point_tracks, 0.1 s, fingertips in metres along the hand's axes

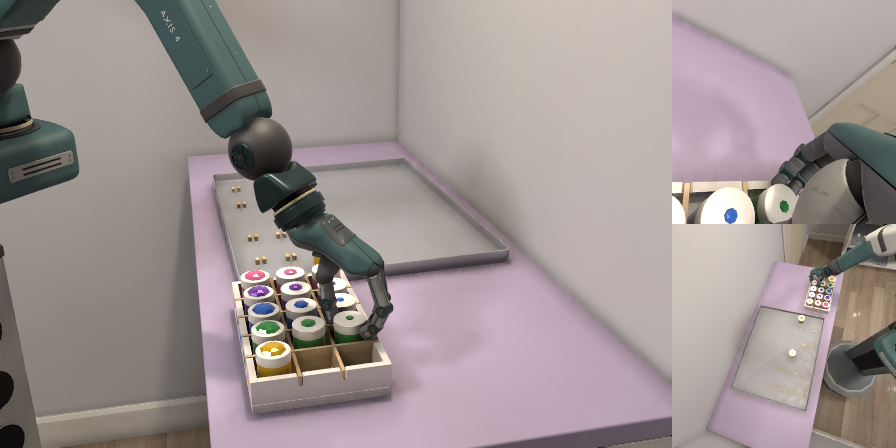R 21 117 913, 2 93 37, 87 17 -47, 33, tips 15 21 124, 21 68 125, 4 70 125. Base. Camera 504, -2 -93 -37
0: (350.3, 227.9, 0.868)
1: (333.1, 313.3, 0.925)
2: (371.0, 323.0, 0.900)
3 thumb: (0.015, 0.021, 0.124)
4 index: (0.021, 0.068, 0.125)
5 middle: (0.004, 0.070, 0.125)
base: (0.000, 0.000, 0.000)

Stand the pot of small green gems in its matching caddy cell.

0: (350.6, 229.1, 0.869)
1: (332.6, 314.3, 0.926)
2: (371.7, 324.4, 0.900)
3 thumb: (0.015, 0.019, 0.124)
4 index: (0.021, 0.070, 0.125)
5 middle: (0.004, 0.072, 0.125)
